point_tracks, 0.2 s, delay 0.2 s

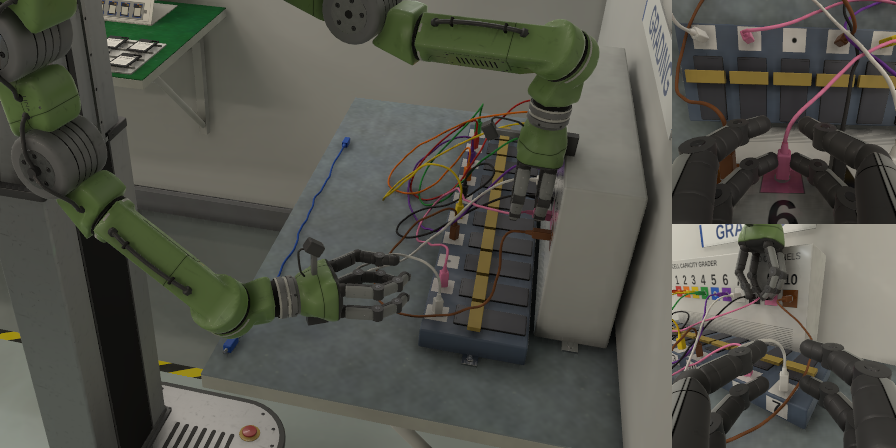R 87 82 1159, 97 -13 22, 26 49 -83, 28, tips 19 -22 146, 18 22 147, -18 22 147, -18 -22 147. L 296 -25 1223, -6 83 56, 24 -53 81, 23, tips 19 19 146, 18 -20 146, -18 -12 145, -18 12 146. Base. Camera 816, 2 -83 -55
0: (314.8, 291.3, 1.133)
1: (389.1, 270.0, 1.179)
2: (399.6, 287.8, 1.140)
3: (0.019, -0.022, 0.146)
4: (0.018, 0.022, 0.147)
5: (-0.018, 0.022, 0.147)
6: (-0.018, -0.022, 0.147)
10: (542.1, 138.2, 1.156)
11: (526.9, 199.7, 1.240)
12: (525.7, 214.2, 1.206)
13: (0.019, 0.019, 0.146)
14: (0.018, -0.020, 0.146)
15: (-0.018, -0.012, 0.145)
16: (-0.018, 0.012, 0.146)
base: (0.000, 0.000, 0.000)

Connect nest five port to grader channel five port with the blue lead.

0: (314.5, 291.1, 1.133)
1: (388.8, 269.8, 1.179)
2: (399.2, 287.5, 1.140)
6: (-0.018, -0.023, 0.147)
10: (546.1, 138.7, 1.154)
11: (531.5, 200.7, 1.238)
12: (531.2, 215.2, 1.203)
15: (-0.018, 0.006, 0.136)
16: (-0.018, -0.007, 0.136)
